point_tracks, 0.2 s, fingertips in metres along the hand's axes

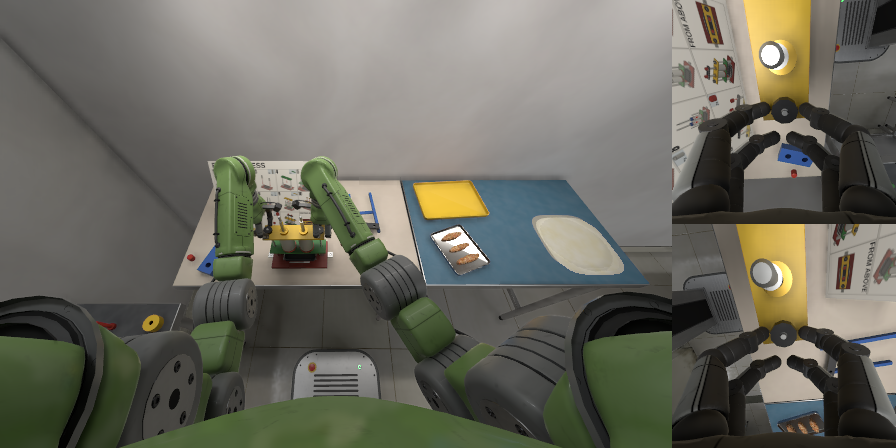R -39 19 759, 0 56 83, 9 -83 56, 32, tips 19 -23 146, 18 24 146, -18 10 143, -18 -11 143. L -248 16 760, 0 56 83, -9 82 -56, 31, tips 19 24 146, 18 -23 146, -18 -12 143, -18 11 143. Base. Camera 1675, 0 -56 -83
0: (321.6, 206.6, 0.659)
1: (322.5, 235.1, 0.745)
2: (324.2, 222.3, 0.773)
3 thumb: (0.019, -0.023, 0.146)
4 index: (0.018, 0.024, 0.146)
5 middle: (-0.018, 0.010, 0.143)
6 ring: (-0.018, -0.011, 0.143)
10: (250.7, 205.7, 0.660)
11: (259.7, 234.2, 0.746)
12: (263.7, 221.7, 0.774)
13 thumb: (0.019, 0.024, 0.146)
14 index: (0.018, -0.023, 0.146)
15 middle: (-0.018, -0.012, 0.143)
16 ring: (-0.018, 0.011, 0.143)
base: (0.000, 0.000, 0.000)

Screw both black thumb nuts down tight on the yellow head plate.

0: (321.0, 204.3, 0.664)
1: (326.1, 233.0, 0.749)
2: (319.8, 220.2, 0.778)
3 thumb: (0.019, -0.026, 0.146)
4 index: (0.018, 0.026, 0.146)
5 middle: (-0.018, 0.023, 0.146)
6 ring: (-0.018, -0.023, 0.146)
10: (250.3, 208.3, 0.655)
11: (263.6, 236.8, 0.740)
12: (259.5, 224.0, 0.769)
13 thumb: (0.019, 0.026, 0.146)
14 index: (0.018, -0.025, 0.147)
15 middle: (-0.018, -0.024, 0.146)
16 ring: (-0.018, 0.024, 0.146)
